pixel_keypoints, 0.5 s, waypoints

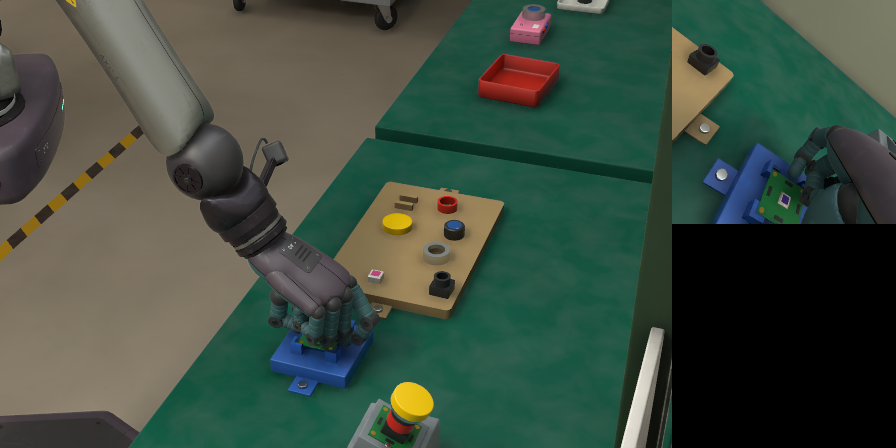R -15 125 1203, 3 84 54, 92 19 -34, 27, tips 16 17 107, 16 76 108, 6 43 70, -10 41 61, -21 39 55. Camera 1577, -3 -84 -54

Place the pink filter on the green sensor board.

R482523498464654499508670498t500499500i500500500m500501503r500500504l500500504
